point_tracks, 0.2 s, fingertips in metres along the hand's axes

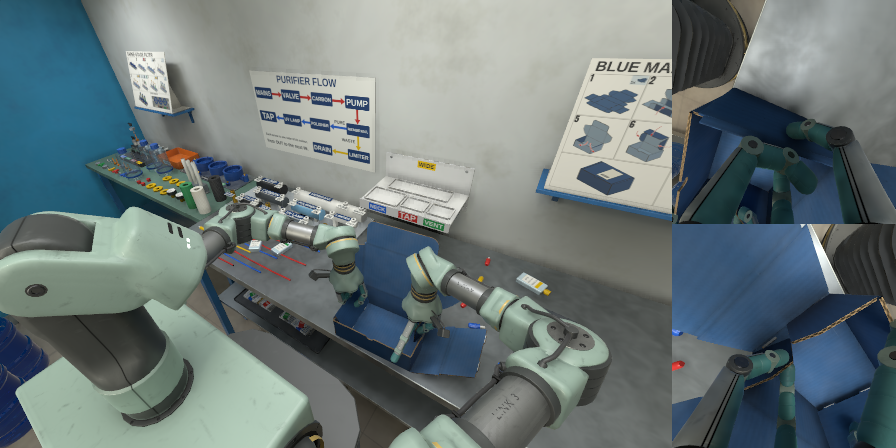R 221 283 808, 9 79 61, -98 -5 21, 70, tips 0 -2 144, 99 60 124, -7 9 139. L 39 228 895, 11 77 62, -42 -53 73, 20, tips 0 12 142, -18 10 95, -16 -14 150. Base. Camera 784, -8 -80 -59
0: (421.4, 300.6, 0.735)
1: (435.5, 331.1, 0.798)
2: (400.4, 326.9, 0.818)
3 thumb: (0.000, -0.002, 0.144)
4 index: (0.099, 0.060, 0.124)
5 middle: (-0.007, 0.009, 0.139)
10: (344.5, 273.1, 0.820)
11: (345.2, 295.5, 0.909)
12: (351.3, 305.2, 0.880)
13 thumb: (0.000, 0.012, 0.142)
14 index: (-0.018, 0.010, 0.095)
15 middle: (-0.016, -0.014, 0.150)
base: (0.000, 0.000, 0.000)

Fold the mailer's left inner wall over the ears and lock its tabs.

0: (421.5, 300.9, 0.736)
1: (435.1, 330.9, 0.801)
2: (401.4, 326.9, 0.820)
3 thumb: (0.000, 0.008, 0.137)
4 index: (0.099, 0.060, 0.123)
5 middle: (0.003, -0.003, 0.131)
10: (344.8, 273.9, 0.821)
11: (345.1, 295.8, 0.911)
12: (351.7, 306.5, 0.879)
13 thumb: (0.000, 0.023, 0.142)
15 middle: (-0.015, -0.014, 0.150)
